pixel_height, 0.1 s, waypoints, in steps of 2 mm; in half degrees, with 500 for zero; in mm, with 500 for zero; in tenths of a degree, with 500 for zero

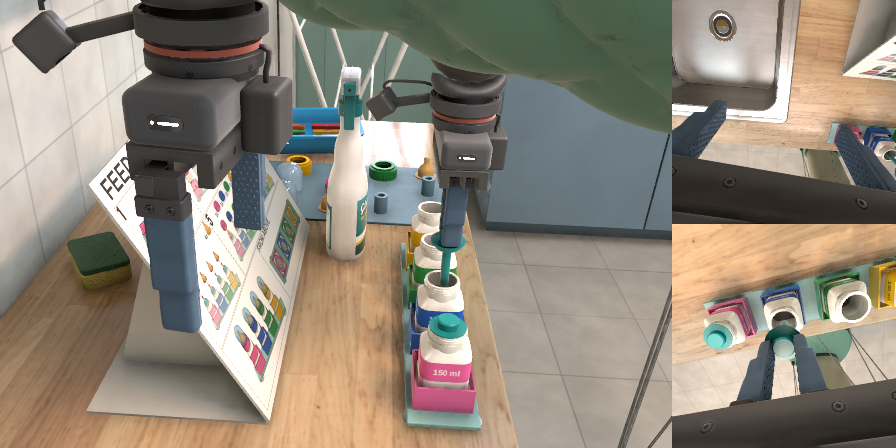R 134 357 655, 0 100 0, 6 0 100, 21. L -68 223 369, 0 100 0, 20 0 98, 110. Base. Camera 1430, 1 48 88, 100 -2 0

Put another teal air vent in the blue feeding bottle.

R447248523501500501495 L218253604500500500500 B500500499
